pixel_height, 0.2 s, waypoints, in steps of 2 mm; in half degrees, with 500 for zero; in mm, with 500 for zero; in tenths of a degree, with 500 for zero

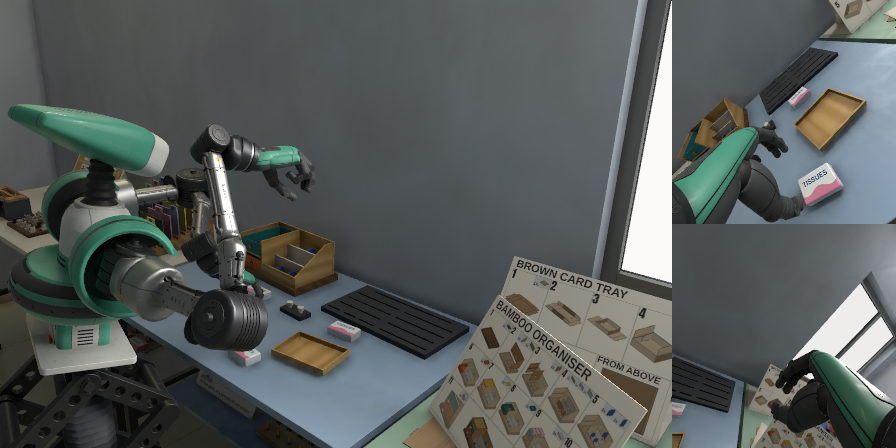R -73 349 1195, 43 87 26, 74 -50 45, 18, tips 15 30 124, 24 63 125, 7 63 125, -10 41 66, -21 39 59. L -224 714 1360, -1 100 0, -74 -1 -68, 64, tips 15 -7 124, 23 -86 125, 6 -86 125, -10 -40 66, -21 -39 60. Base. Camera 1605, 0 33 94, 100 -1 0

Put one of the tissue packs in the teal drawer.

R298190627500500500501t500501500m500499500r500500500l500500500 L242310445500500500501t500500500i500500500m500500500r500500500l500500500 B500500500
